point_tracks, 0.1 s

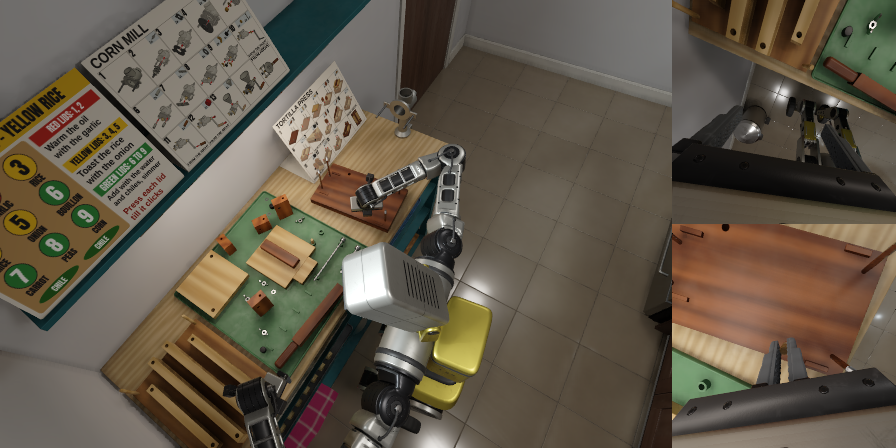R 114 -57 1410, 7 16 98, 99 -8 -6, 10. L -156 468 979, 10 49 86, 41 -81 42, 110. Base. Camera 1279, -9 -49 -87
0: (365.5, 201.0, 1.291)
1: (361.2, 208.3, 1.411)
2: (369.3, 207.6, 1.409)
10: (263.3, 397.8, 0.875)
11: (286.9, 377.4, 1.006)
12: (263.2, 427.6, 0.952)
base: (0.000, 0.000, 0.000)

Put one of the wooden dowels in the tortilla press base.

0: (365.5, 201.7, 1.296)
1: (362.6, 208.9, 1.415)
2: (368.0, 208.4, 1.413)
10: (263.3, 397.7, 0.875)
11: (286.9, 377.4, 1.006)
12: (263.2, 427.6, 0.952)
